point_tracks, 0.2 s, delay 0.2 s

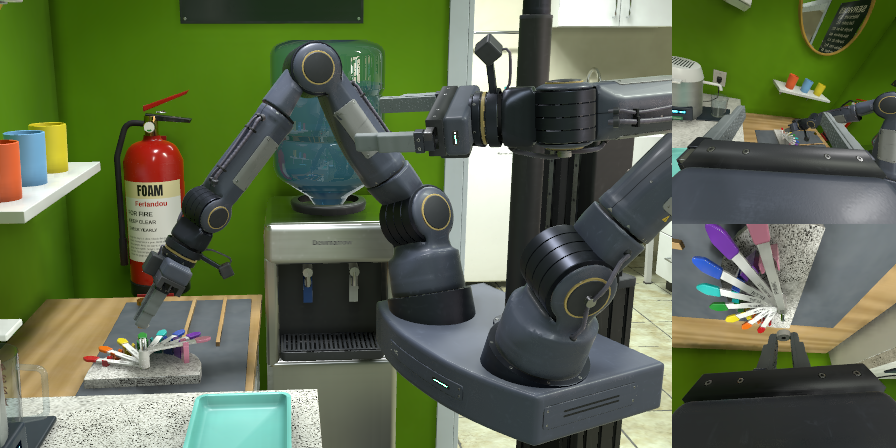R -341 166 1340, -51 86 2, 33 22 -92, 18. L 53 -127 949, -94 -1 33, 29 -50 82, 110. Base. Camera 600, 0 -97 -24
0: (176.1, 258.7, 1.337)
1: (140.6, 313.6, 1.357)
2: (142.8, 320.8, 1.322)
10: (473.5, 117.7, 0.909)
11: (389.4, 102.4, 1.003)
12: (363.5, 142.9, 0.896)
base: (0.000, 0.000, 0.000)

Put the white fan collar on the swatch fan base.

0: (175.6, 262.7, 1.338)
1: (140.4, 319.0, 1.350)
2: (141.6, 322.9, 1.332)
10: (473.7, 117.6, 0.909)
11: (389.6, 102.3, 1.003)
12: (363.7, 142.7, 0.896)
